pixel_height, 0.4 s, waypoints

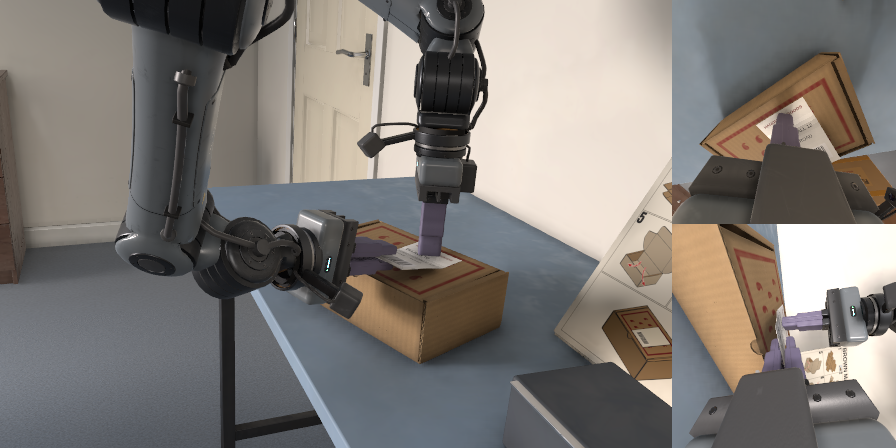R 68 285 703, 74 21 64, 16 -98 13, 8. L 136 292 762, 0 100 0, -7 0 -100, 0. Base. Camera 382, 2 33 94, 100 -5 0

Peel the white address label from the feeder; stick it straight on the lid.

R371256098500500500501 L429247086500500500500 B500500500
